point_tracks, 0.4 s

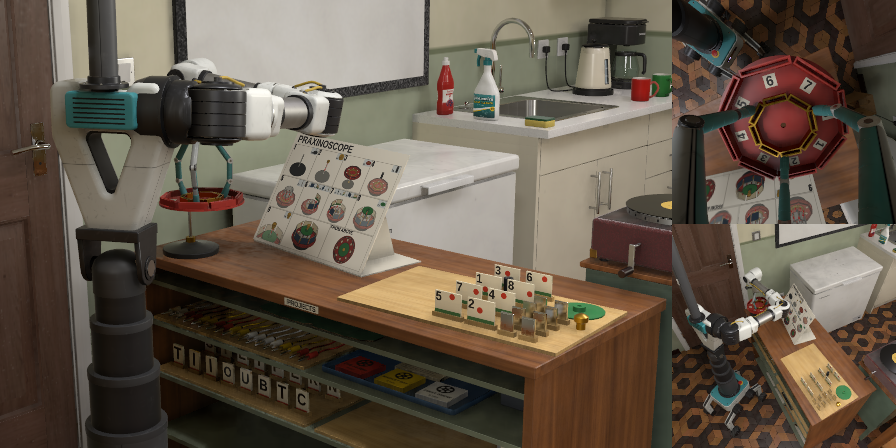R -325 -68 2597, 1 97 23, 10 -23 97, 96, tips 0 -54 199, 47 27 199, -47 28 199. Base. Camera 1543, 0 -97 -25
0: (198.7, 145.7, 2.569)
1: (195.2, 199.9, 2.541)
2: (205.7, 189.8, 2.654)
3: (0.000, -0.054, 0.199)
4: (0.047, 0.027, 0.199)
5: (-0.047, 0.028, 0.199)
base: (0.000, 0.000, 0.000)

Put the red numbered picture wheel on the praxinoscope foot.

0: (186.5, 145.5, 2.598)
1: (184.3, 198.6, 2.579)
2: (191.8, 189.5, 2.677)
3: (0.000, -0.024, 0.195)
4: (0.010, 0.002, 0.191)
5: (-0.012, 0.002, 0.192)
